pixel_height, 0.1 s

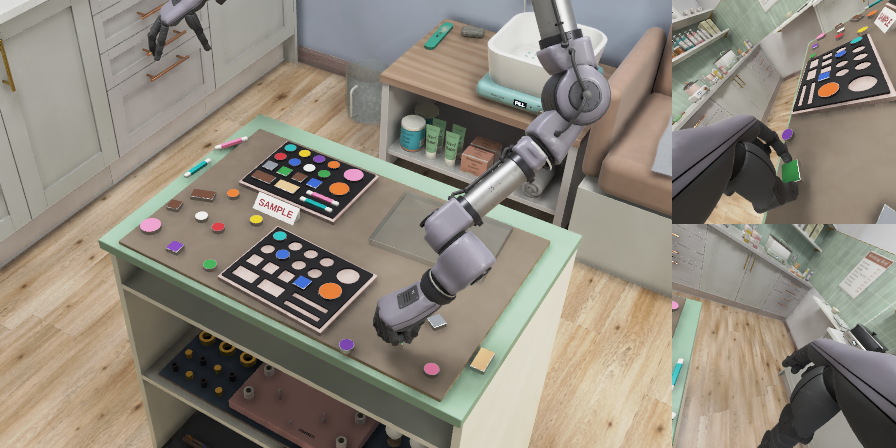R -353 1012 1794, 0 100 0, -96 0 -29, 96, tips 15 -12 123, 26 105 124, 5 106 125, -16 106 122, -40 102 103. L 114 1171 1054, 0 100 0, 100 0 6, 12, tips 14 -28 124, 22 -66 125, 5 -44 68, -11 -40 60, -27 -37 55. Base. Camera 1222, 0 65 76, 100 0 0

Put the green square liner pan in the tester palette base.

R181049210 L377315073500507500488t501494499i499507498m500500497r500500499l500500499 B500500500
